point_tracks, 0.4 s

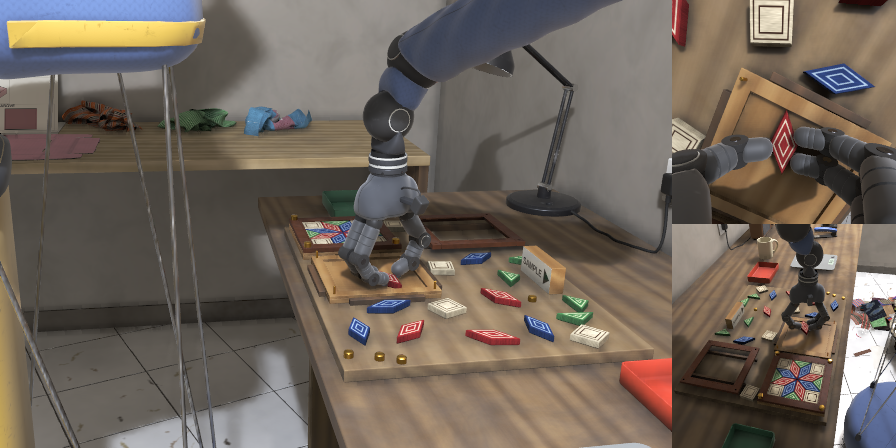R 82 86 1257, 1 94 33, -83 19 -52, 20, tips 0 -23 159, 15 19 161, -15 18 160. Camera 497, 3 -95 -30
0: (386.5, 205.8, 1.217)
1: (395.4, 273.5, 1.267)
2: (375.9, 279.0, 1.246)
3: (0.000, -0.023, 0.159)
4: (0.015, 0.019, 0.161)
5: (-0.015, 0.018, 0.160)

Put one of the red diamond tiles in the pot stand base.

0: (386.5, 205.8, 1.217)
1: (397.1, 273.0, 1.269)
2: (374.1, 279.5, 1.245)
3: (0.000, -0.027, 0.159)
4: (0.015, 0.024, 0.161)
5: (-0.015, 0.022, 0.160)
